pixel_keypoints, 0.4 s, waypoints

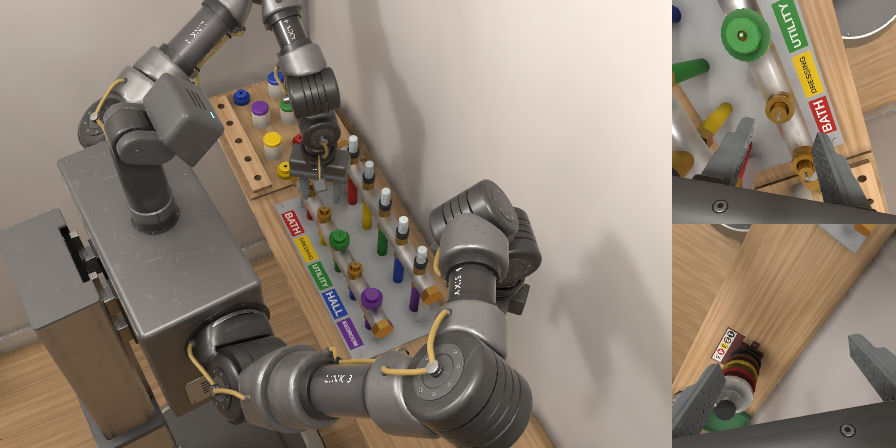R 217 148 1168, 1 59 81, 34 -76 55, 110. L -30 -60 1604, 2 59 81, -98 -15 13, 52. Base. Camera 1422, -1 -59 -81

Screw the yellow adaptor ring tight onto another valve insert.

R658585500 L463358544451428532480405551 B500500500
